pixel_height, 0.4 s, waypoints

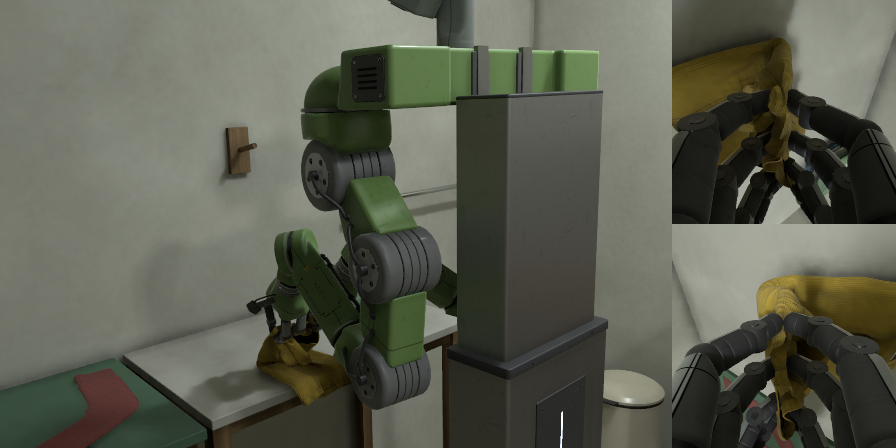R -67 477 1314, -50 80 32, 55 59 -59, 0, tips 19 -8 148, 18 8 149, -18 9 148, -18 -6 148. L -134 472 1256, -20 80 57, -47 -59 66, 2, tips 19 6 146, 18 -12 147, -18 -7 148, -18 8 148. Base. Camera 579, -1 20 98, 100 4 0

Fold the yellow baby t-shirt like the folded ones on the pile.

R303300138487502484500t500534476i500452461m500454463r500547462 L269310139482498492498t500469479i500544468m500545464r500454464 B500500500
